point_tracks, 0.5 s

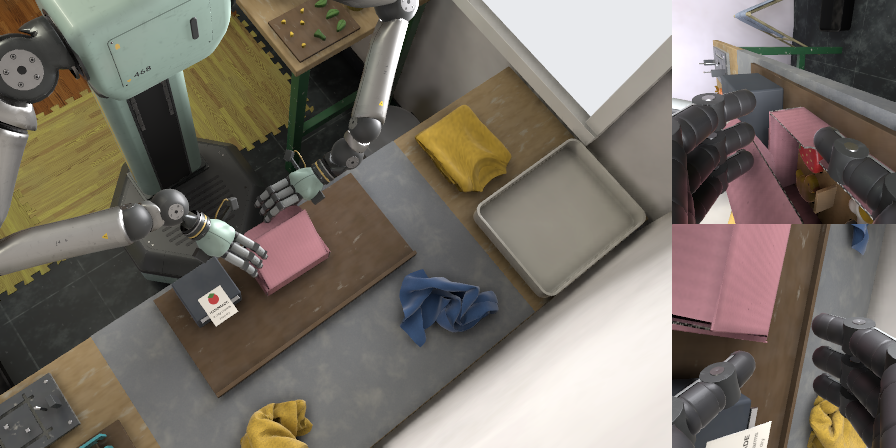R -195 84 1381, 61 50 61, 66 10 -74, 38, tips 0 -29 144, 23 27 147, 0 27 147, -23 27 147. L -159 -31 1483, -80 58 16, 27 11 96, 39, tips 0 29 145, 23 -27 147, 0 -27 147, -23 -27 147. Base. Camera 1484, 11 -34 -93
0: (209.6, 234.3, 1.307)
1: (241.8, 258.5, 1.402)
2: (256.0, 262.3, 1.359)
3: (0.000, -0.029, 0.144)
4: (0.023, 0.027, 0.147)
5: (0.000, 0.027, 0.147)
6: (-0.023, 0.027, 0.147)
10: (308.4, 181.1, 1.463)
11: (273.7, 211.8, 1.511)
12: (264.6, 208.7, 1.455)
13: (0.000, 0.029, 0.145)
14: (0.023, -0.027, 0.147)
15: (0.000, -0.027, 0.147)
16: (-0.023, -0.027, 0.147)
base: (0.000, 0.000, 0.000)

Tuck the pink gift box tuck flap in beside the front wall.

0: (223.7, 262.4, 1.278)
1: (250.2, 262.2, 1.395)
2: (264.4, 278.6, 1.367)
4: (0.023, 0.026, 0.147)
10: (308.5, 181.1, 1.463)
11: (273.7, 211.7, 1.511)
12: (264.7, 208.7, 1.455)
13: (0.000, 0.028, 0.144)
14: (0.023, -0.026, 0.147)
16: (-0.023, -0.026, 0.147)
